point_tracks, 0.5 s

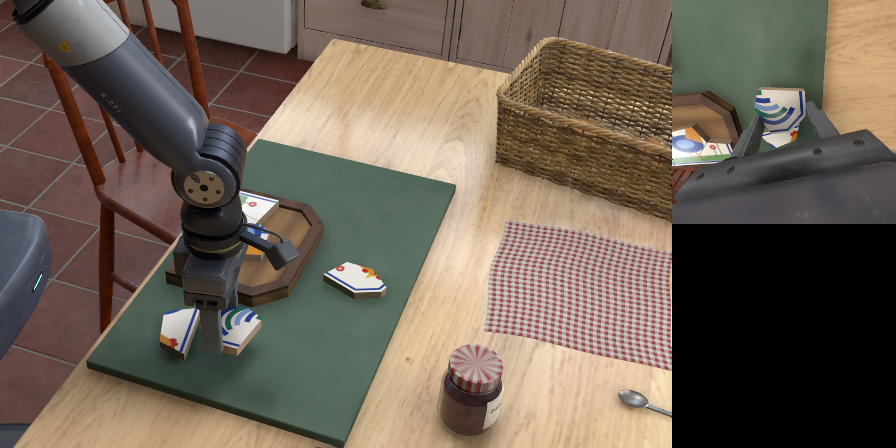R -135 114 1084, -3 78 63, -15 62 -77, 62. Base. Camera 849, 3 -78 -63
0: (214.7, 241.8, 1.008)
1: (228.7, 295.9, 1.115)
2: (211.6, 345.0, 1.052)
base: (0.000, 0.000, 0.000)

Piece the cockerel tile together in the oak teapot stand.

0: (234.6, 210.3, 1.049)
1: (224.7, 269.3, 1.149)
2: (252.9, 306.6, 1.099)
